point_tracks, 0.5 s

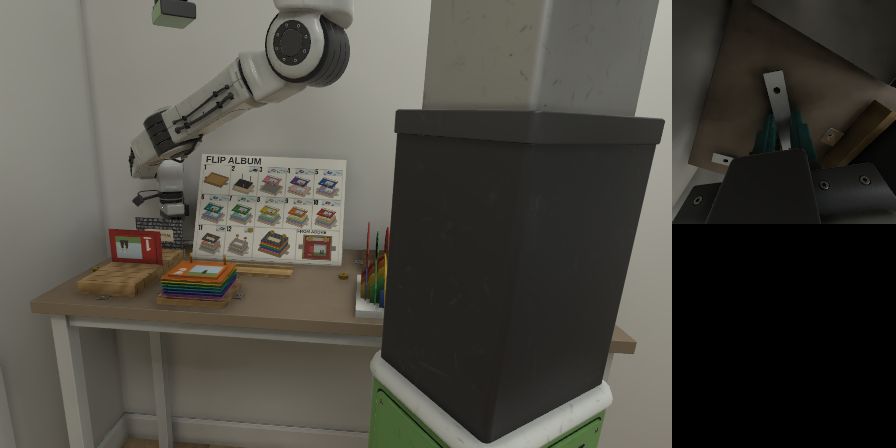R -487 54 1234, -4 97 25, 57 23 -79, 17. Base. Camera 372, 4 -97 -25
0: (170.4, 201.6, 1.204)
1: (171.4, 239.3, 1.249)
2: (174.5, 242.5, 1.219)
base: (0.000, 0.000, 0.000)

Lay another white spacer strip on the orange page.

0: (168.2, 182.4, 1.181)
1: (169.9, 221.6, 1.223)
2: (171.7, 224.0, 1.198)
